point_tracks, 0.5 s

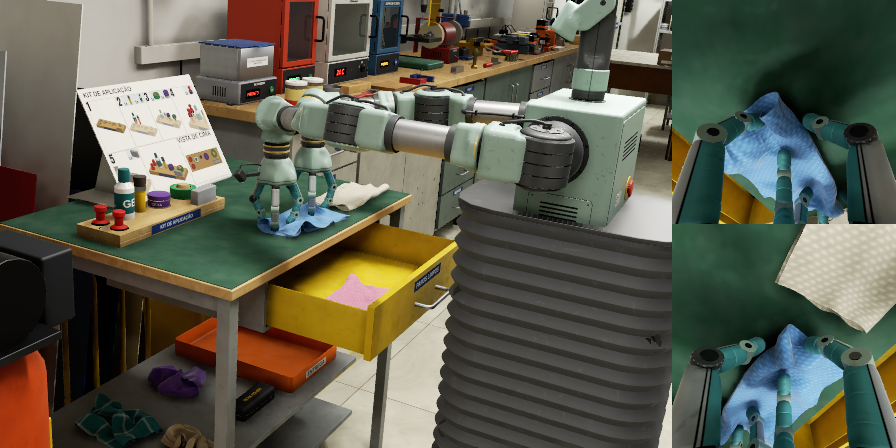R -59 -43 1949, -3 96 29, 88 16 -45, 50, tips 0 -33 146, 29 16 147, -29 16 147. L -136 -7 1828, -3 96 29, -88 -16 45, 50, tips 0 33 146, 28 -16 147, -29 -16 147. Base. Camera 1382, 6 -95 -31
0: (311.8, 156.7, 1.914)
1: (298.2, 203.1, 1.964)
2: (323.3, 207.5, 1.933)
3: (0.000, -0.033, 0.146)
4: (0.029, 0.016, 0.147)
5: (-0.029, 0.016, 0.147)
10: (275.5, 168.3, 1.793)
11: (262.4, 217.4, 1.844)
12: (288.3, 222.3, 1.812)
13: (0.000, 0.033, 0.146)
14: (0.028, -0.016, 0.147)
15: (-0.029, -0.016, 0.147)
base: (0.000, 0.000, 0.000)

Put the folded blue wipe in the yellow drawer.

0: (311.6, 159.1, 1.916)
1: (298.1, 205.4, 1.966)
2: (323.1, 209.9, 1.935)
4: (0.028, 0.017, 0.147)
5: (-0.029, 0.017, 0.147)
10: (275.7, 170.2, 1.794)
11: (262.6, 219.2, 1.845)
12: (288.4, 224.2, 1.813)
13: (0.000, 0.033, 0.147)
